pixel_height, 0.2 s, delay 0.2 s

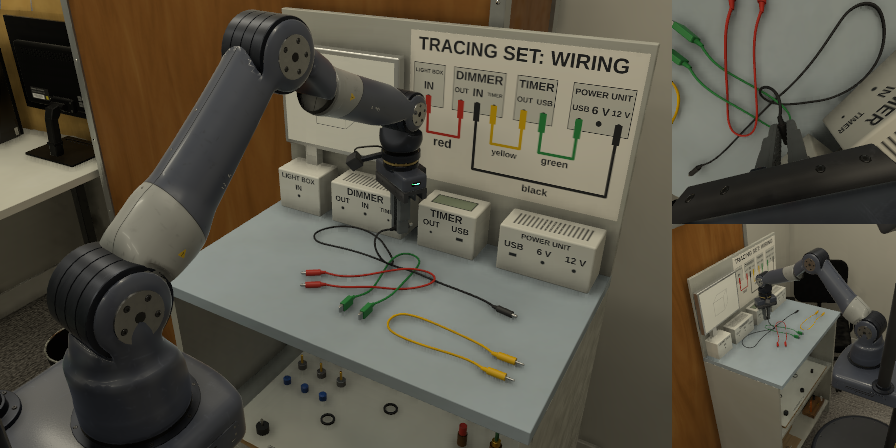R 103 584 1062, 1 100 0, -40 0 92, 11. Base. Camera 663, -1 48 88, 100 3 0

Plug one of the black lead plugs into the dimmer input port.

R359217064500446500489 B500500500
